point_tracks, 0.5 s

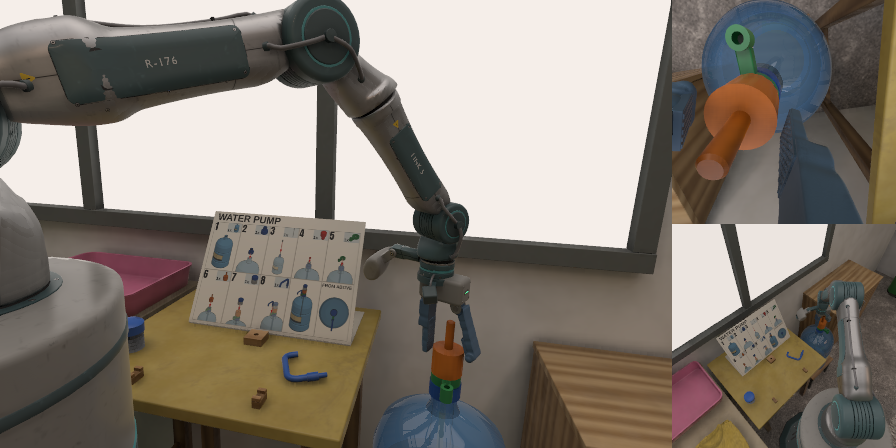R 186 236 779, -2 98 22, -78 -15 61, 73. Base. Camera 465, 3 -98 -21
0: (434.3, 285.6, 0.753)
1: (452.6, 351.4, 0.751)
2: (408.9, 335.6, 0.807)
base: (0.000, 0.000, 0.000)

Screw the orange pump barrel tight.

0: (436.2, 298.5, 0.720)
1: (451.3, 353.7, 0.764)
2: (410.6, 363.5, 0.728)
